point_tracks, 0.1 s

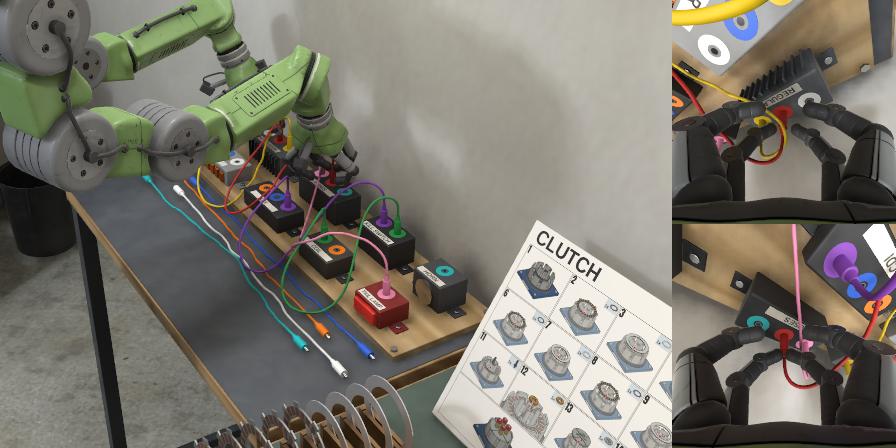R -12 -89 1711, 15 58 80, -93 -19 31, 36, tips 18 -26 131, 18 26 130, -18 8 143, -18 -9 143. L -128 -187 1875, 40 80 45, 9 -52 85, 36, tips 18 26 131, 18 -26 130, -18 -16 146, -18 17 146. Base. Camera 904, 1 -85 -52
0: (317.2, 128.9, 1.615)
1: (342.7, 175.9, 1.703)
2: (313.5, 170.4, 1.720)
3: (0.018, -0.026, 0.131)
4: (0.018, 0.026, 0.130)
5: (-0.018, 0.008, 0.143)
6: (-0.018, -0.009, 0.143)
10: (242.8, 74.2, 1.821)
11: (271.7, 121.4, 1.899)
12: (267.4, 133.8, 1.851)
13: (0.018, 0.026, 0.131)
14: (0.018, -0.026, 0.130)
15: (-0.018, -0.016, 0.146)
16: (-0.018, 0.017, 0.146)
base: (0.000, 0.000, 0.000)

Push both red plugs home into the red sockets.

0: (317.3, 129.9, 1.616)
1: (342.8, 176.9, 1.703)
2: (313.6, 171.5, 1.721)
3: (0.018, -0.026, 0.130)
4: (0.018, 0.026, 0.131)
5: (-0.018, 0.010, 0.142)
6: (-0.018, -0.011, 0.142)
10: (243.0, 74.5, 1.822)
11: (271.9, 121.6, 1.899)
12: (267.6, 134.1, 1.851)
15: (-0.018, -0.016, 0.145)
16: (-0.018, 0.017, 0.147)
